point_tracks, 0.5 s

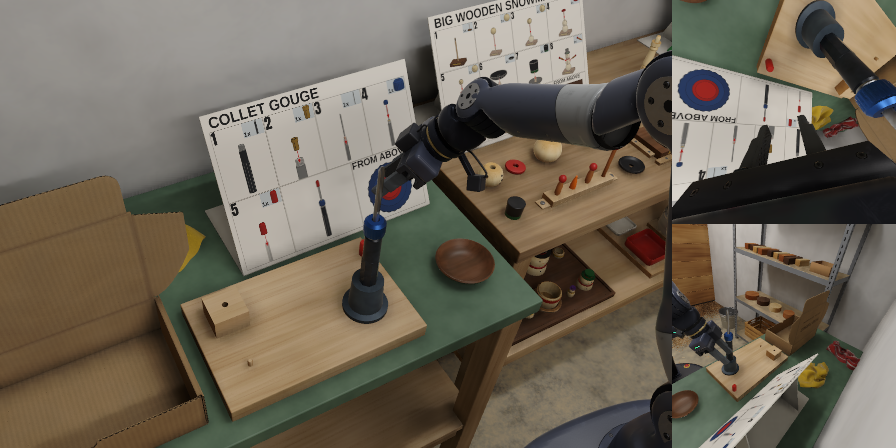R 81 -72 1093, -60 41 69, -33 65 -68, 40. Camera 959, 4 -69 -72
0: (435.0, 143.3, 1.010)
1: (389.0, 168.6, 1.113)
2: (378.8, 190.9, 1.072)

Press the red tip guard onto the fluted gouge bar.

0: (432.5, 196.0, 1.095)
1: (387.0, 215.1, 1.194)
2: (379.7, 238.2, 1.153)
